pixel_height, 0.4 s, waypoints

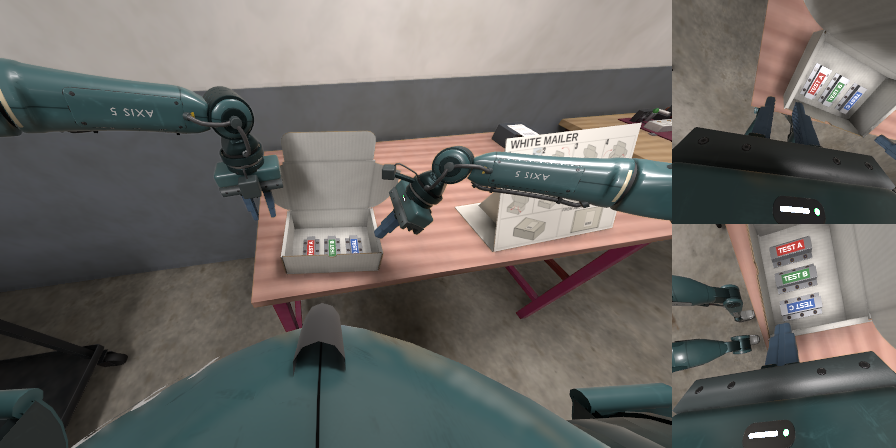R 106 401 347, -50 86 -2, -5 0 100, 0. L -158 342 354, 2 100 1, 97 -2 23, 26. Base. Head -3 47. Camera 521, 0 73 68, 100 0 0

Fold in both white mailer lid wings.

R379231119500500500501 L250194219462452482500 B500500500 E500500
